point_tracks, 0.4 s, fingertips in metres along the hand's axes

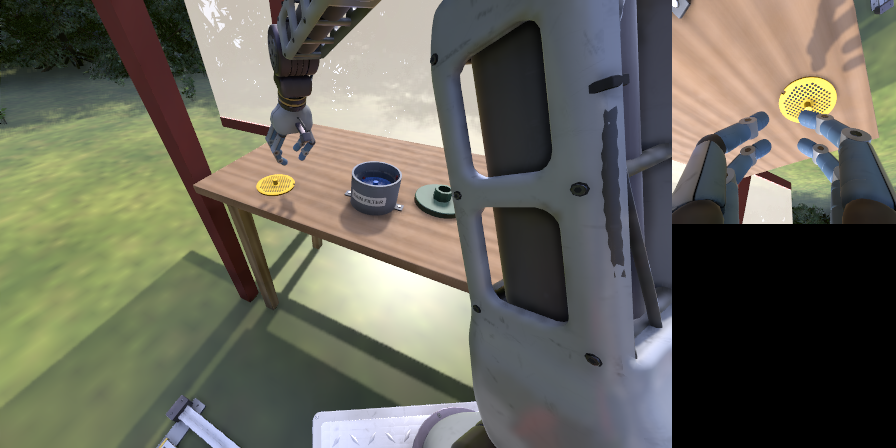R -123 -191 642, -19 47 86, -86 34 -37, 32, tips 18 -24 147, 18 24 146, -18 24 147, -18 -24 146. Base. Head -3 42. Camera 394, 0 -74 -67
0: (290.7, 113.8, 0.539)
1: (298.4, 150.2, 0.652)
2: (280.4, 154.6, 0.632)
3 thumb: (0.018, -0.024, 0.147)
4 index: (0.018, 0.024, 0.146)
5 middle: (-0.018, 0.024, 0.147)
6 ring: (-0.018, -0.024, 0.146)
base: (0.000, 0.000, 0.000)
head: (-0.053, 0.733)

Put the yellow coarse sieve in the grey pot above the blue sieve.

0: (266.5, 127.7, 0.573)
1: (279.8, 159.9, 0.686)
2: (261.6, 163.3, 0.671)
6 ring: (-0.018, -0.024, 0.147)
